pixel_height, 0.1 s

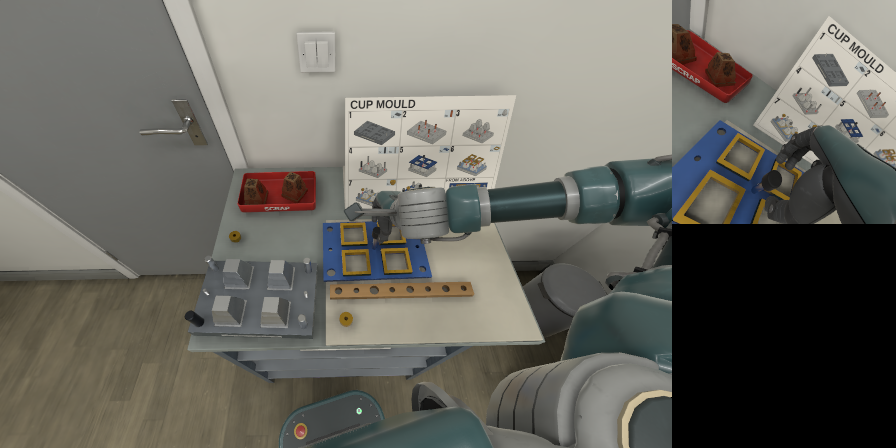R 99 531 361, -7 100 0, -2 0 100, 41, tips 15 19 124, 24 75 126, 6 75 125, -10 40 66, -21 39 59. Base. Head -16 55. Camera 649, 0 82 57, 100 0 0

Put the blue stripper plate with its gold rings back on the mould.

R378232097500500500492t500504500i500494500m500495500r500500499l500500500 B500500500
